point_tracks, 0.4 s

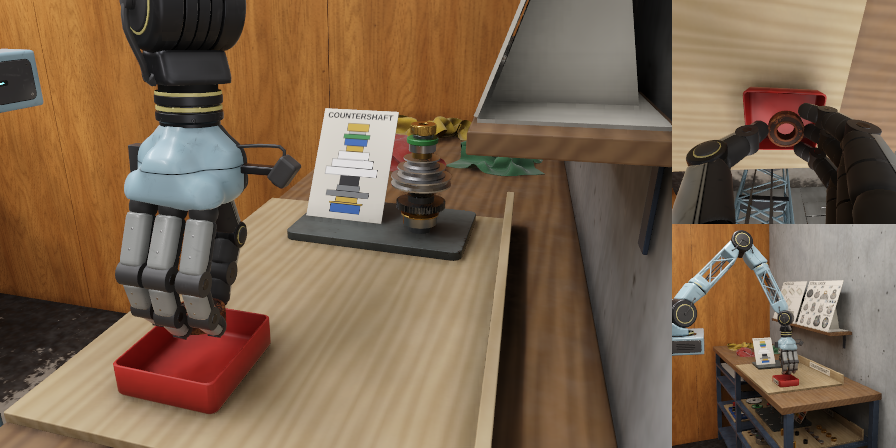R -134 75 583, -2 95 31, -31 29 -91, 47, tips 0 -33 176, 30 27 177, 0 37 179, -30 26 177. Camera 373, -2 -93 -37
0: (192.9, 181.0, 0.546)
1: (216.4, 285.5, 0.613)
2: (181.7, 312.6, 0.553)
3: (0.000, -0.033, 0.176)
4: (0.030, 0.027, 0.177)
5: (0.000, 0.037, 0.179)
6: (-0.030, 0.026, 0.177)

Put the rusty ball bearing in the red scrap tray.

0: (189.2, 187.9, 0.544)
1: (208.9, 295.4, 0.604)
2: (181.4, 316.8, 0.557)
3: (0.000, -0.026, 0.174)
4: (0.030, 0.028, 0.177)
5: (0.000, 0.024, 0.177)
6: (-0.030, 0.027, 0.177)
